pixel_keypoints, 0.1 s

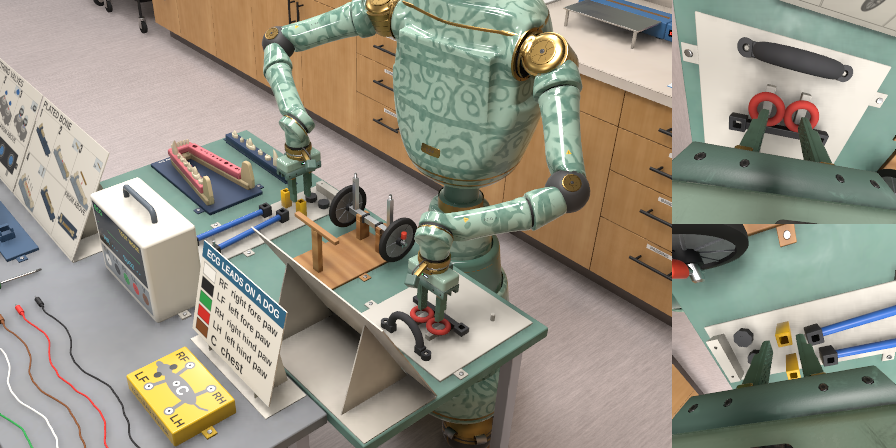R -95 -79 2131, 2 83 56, -79 36 -50, 34. L 210 189 1764, 2 83 56, -62 -43 66, 42. Base. Camera 1202, -2 -83 -56

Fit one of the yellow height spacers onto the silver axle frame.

R462397501472450501456460501 L596561500 B500500500
